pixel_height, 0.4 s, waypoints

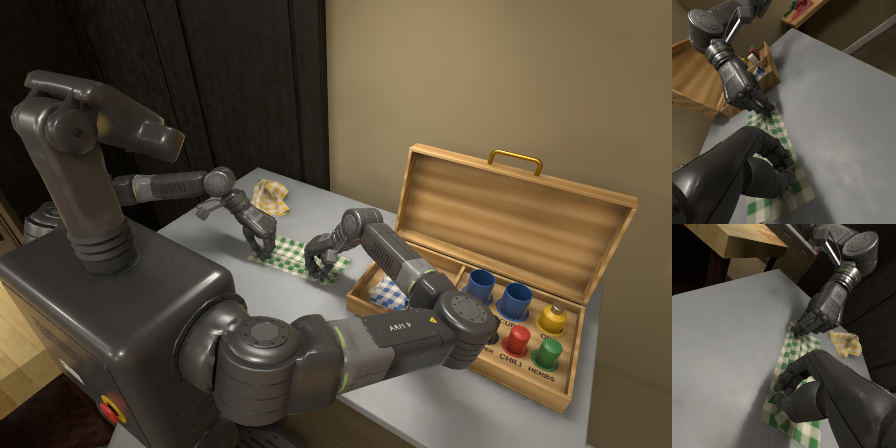R -47 702 692, -1 100 0, -86 -1 51, 0, tips 16 43 123, 24 57 125, 6 54 126, -10 43 56, -22 42 51. L -210 702 773, 0 100 0, -92 0 40, 0, tips 18 -41 124, 23 -58 125, 7 -50 127, -10 -43 56, -22 -42 51. Base. Camera 724, -1 62 79, 100 1 0

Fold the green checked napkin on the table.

R320273019499499499500t500509497i499496498m500494497r500500500l501499501 L261253018500499500500t499489496i500502500m499508496r500500500l500500500 B500500500
